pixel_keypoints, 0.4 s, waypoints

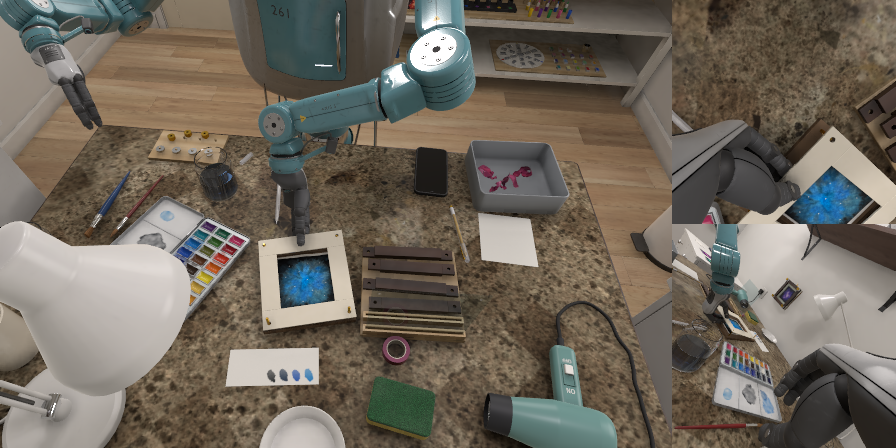R -477 -209 784, 18 80 57, 50 42 -75, 34, tips 15 23 124, 21 71 126, 5 71 125. L -67 31 767, 7 97 -23, 1 -24 -97, 0, tips 15 -42 124, 22 -53 125, 5 -54 125. Base. Camera 672, 0 -60 -80

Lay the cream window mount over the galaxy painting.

R222245500257335503258346497t499499501i500500500m500500500 L461435500464522503465525503t502479491i498514494m500507496 B500500500
